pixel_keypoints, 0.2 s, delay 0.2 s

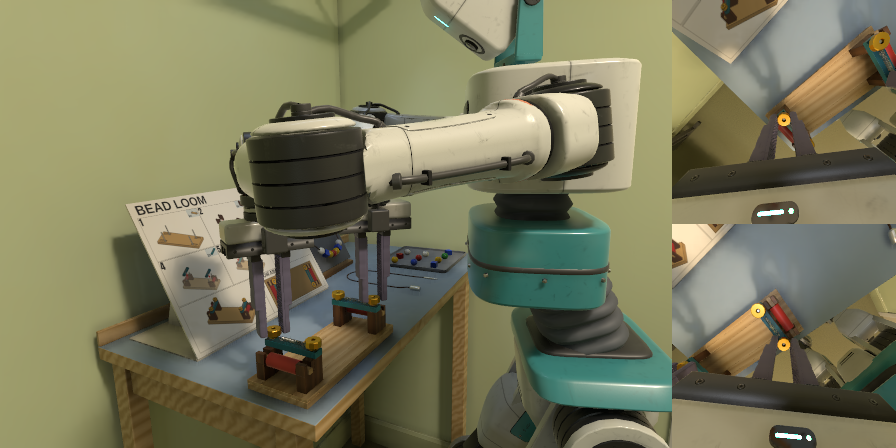R 67 125 784, 3 98 19, 97 -7 23, 23. L -96 154 663, 3 98 18, 90 -11 42, 24. Base. Camera 358, -4 -98 -18

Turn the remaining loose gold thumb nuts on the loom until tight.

R536506500522606498551600501 L432536499453645503419656495 B500500500
